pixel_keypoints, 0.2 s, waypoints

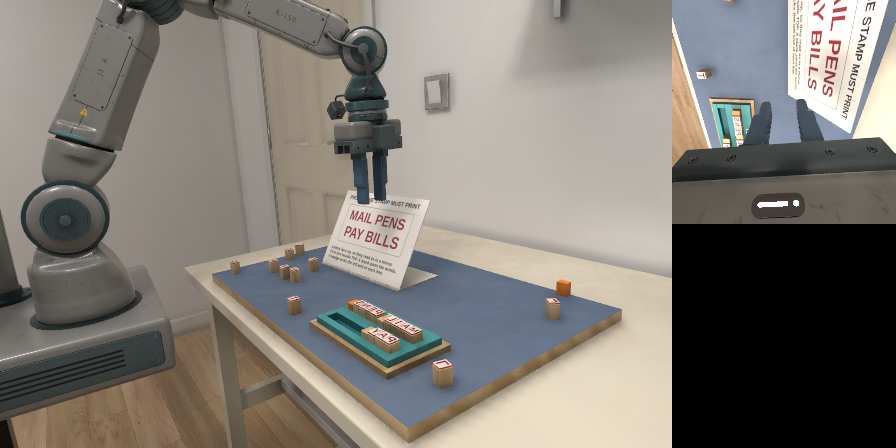R 60 -48 734, 7 97 22, 76 -20 62, 29. Base. Camera 299, -7 -97 -22

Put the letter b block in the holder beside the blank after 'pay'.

R534341580528446579546440578 B500500500
